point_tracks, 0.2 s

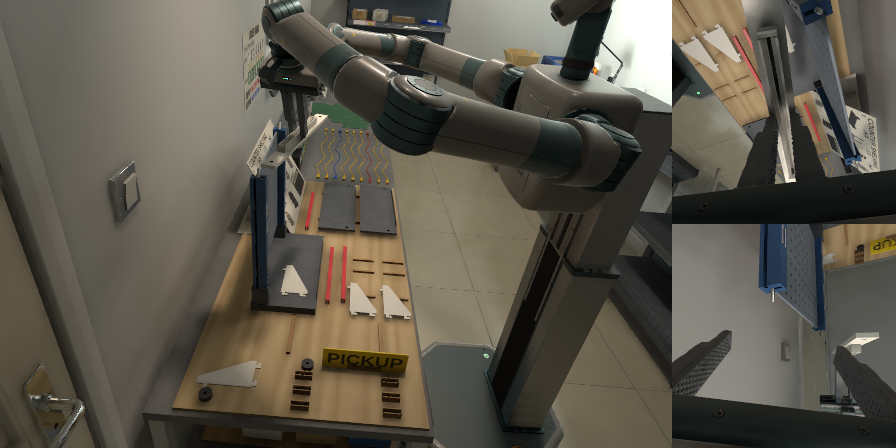R -123 -371 1264, -43 79 -44, 86 21 -46, 126. L -88 -219 1039, 4 63 78, -96 -20 21, 16. Base. Camera 861, 7 -85 -53
0: (310.8, 65.5, 1.317)
1: (271.2, 90.3, 1.298)
2: (313.3, 94.2, 1.230)
10: (291.8, 84.4, 0.946)
11: (290.2, 128.0, 1.043)
12: (304.7, 130.4, 1.036)
base: (0.000, 0.000, 0.000)

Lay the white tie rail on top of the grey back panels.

0: (310.5, 65.6, 1.318)
1: (271.0, 90.5, 1.299)
2: (313.1, 94.3, 1.231)
10: (274.1, 84.3, 0.996)
11: (274.1, 126.1, 1.091)
12: (282.3, 127.0, 1.090)
